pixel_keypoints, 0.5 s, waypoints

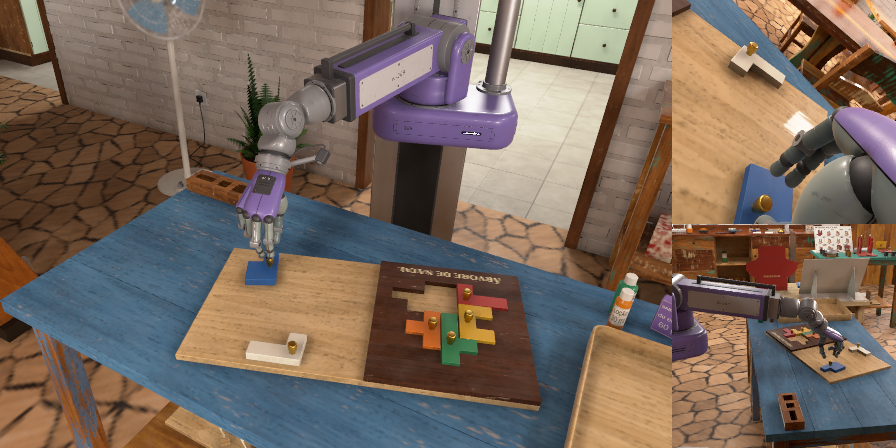R -121 38 1025, -2 84 54, -29 51 -81, 33, tips 15 24 122, 24 71 123, 6 72 123, -9 32 78, -18 32 71. Camera 661, 3 -84 -54

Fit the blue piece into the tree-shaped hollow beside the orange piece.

R431447500440519503428544498t500500500i500500500r500500499l500500501
